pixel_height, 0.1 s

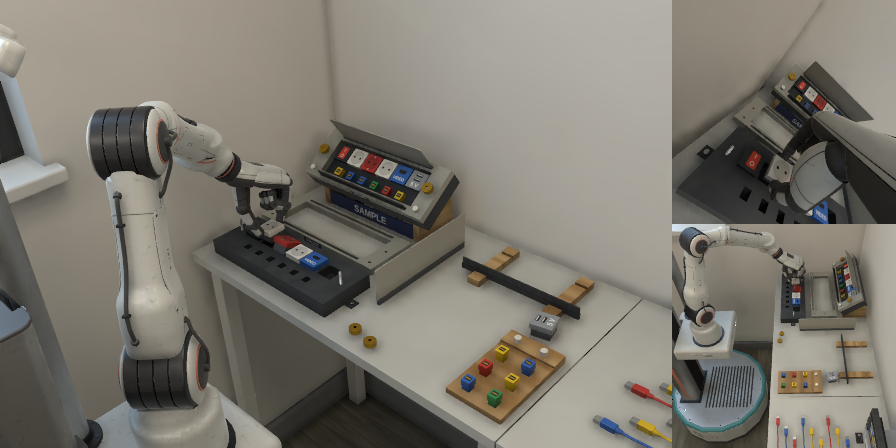R -217 843 1414, 9 100 -1, 71 -6 70, 22, tips 22 36 176, 21 97 178, 9 64 89, -14 60 80, -31 60 72. Base. Camera 929, -4 52 85, 100 8 0

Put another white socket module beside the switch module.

R268226075501499490485t502520495i503480494m500500500r500500500l501500500 B500500500
